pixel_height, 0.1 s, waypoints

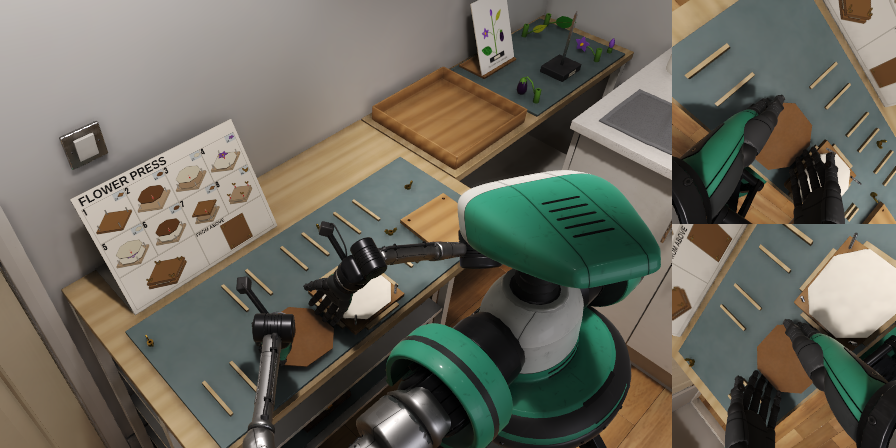R -82 1070 782, -75 49 -44, 14 77 62, 30, tips 55 104 75, 27 144 97, 3 154 101, -20 145 97, -40 123 85. L -91 1072 774, 49 49 72, 63 -77 10, 29, tips 56 -104 74, 27 -143 97, 3 -153 102, -18 -145 98, -39 -119 90. Base. Camera 1173, 0 71 70, 100 0 0

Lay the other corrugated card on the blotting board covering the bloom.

R299310118499499501499t500500500i500499500m500498502r501496504l500500500 L292315115500500501500t500500500i500500500m499502503r500501501l500496494 B500501500
